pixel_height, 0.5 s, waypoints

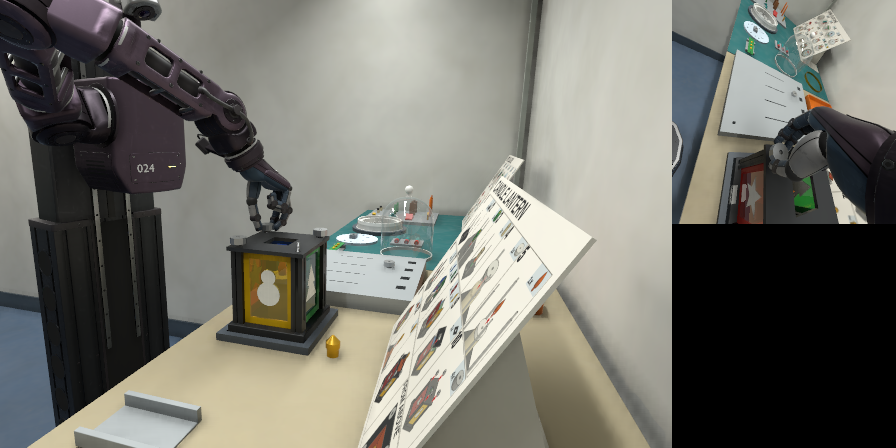R -120 152 735, -4 100 -7, 76 7 64, 18, tips 12 24 104, 21 54 105, 5 54 105, -8 33 51, -17 33 46. Base. Camera 287, 0 20 98, 100 -2 0

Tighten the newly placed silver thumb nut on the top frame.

R266223135497600494486t502514496i498492498m500494498r500500498l500500498 B500500500
